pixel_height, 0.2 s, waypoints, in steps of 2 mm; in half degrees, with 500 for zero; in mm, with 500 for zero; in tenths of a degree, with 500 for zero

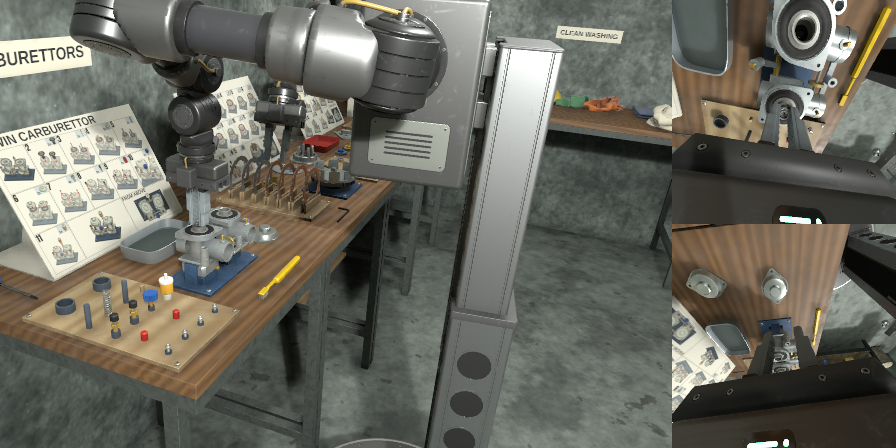R -118 378 1250, -8 94 -33, 97 0 -23, 28. L -242 440 1004, 0 100 0, 93 0 -36, 12. Base. Camera 1428, 3 40 92, 100 -6 0

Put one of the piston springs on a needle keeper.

R274155525 L198218493500500500514 B500500500
